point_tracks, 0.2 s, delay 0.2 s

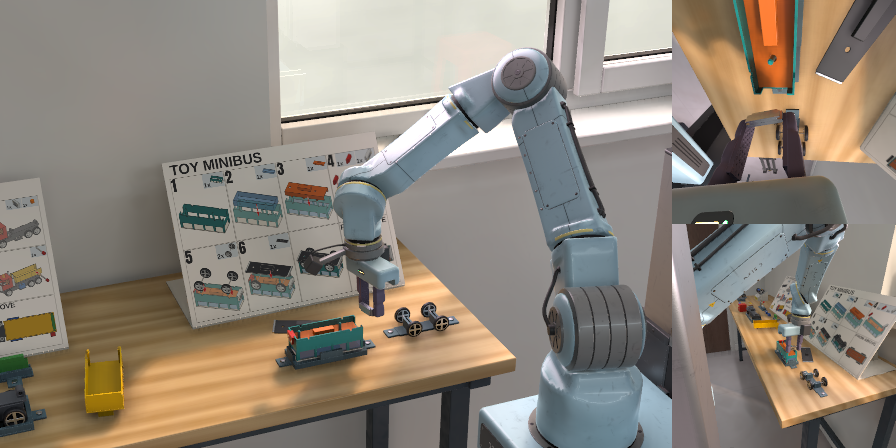R 51 132 1900, 5 93 37, -52 -29 80, 35. Camera 1016, 0 -90 -43
0: (362.1, 235.5, 1.855)
1: (373.5, 305.4, 1.878)
2: (356.1, 294.3, 1.921)

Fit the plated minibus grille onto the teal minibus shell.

0: (357.3, 237.3, 1.862)
1: (364.6, 307.4, 1.883)
2: (353.9, 296.5, 1.927)
